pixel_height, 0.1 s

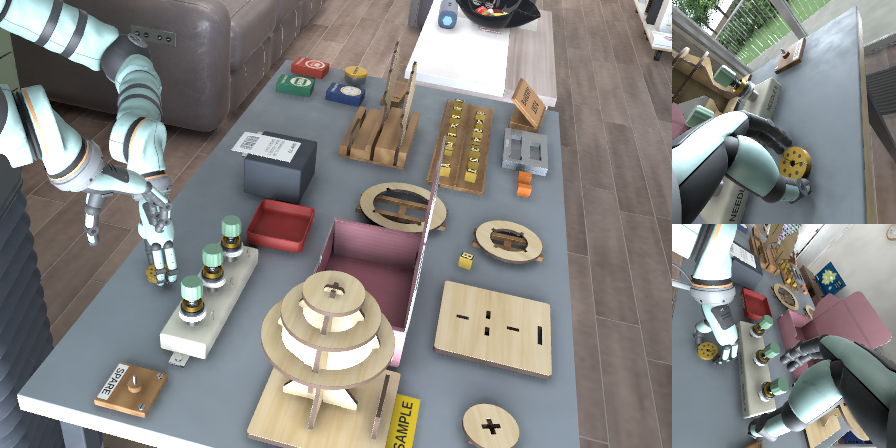R -216 551 713, 0 100 0, 85 0 52, 70, tips 13 -2 104, 20 81 105, 6 80 105. L -209 718 836, 0 100 0, -52 0 85, 42, tips 13 -13 104, 20 -67 105, 5 -68 105. Camera 732, 6 58 81, 99 -10 0

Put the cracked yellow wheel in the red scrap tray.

R126229181500500500501t500500500i500500500m500501500 L158268012500498500492t499497500i500505500m500505500
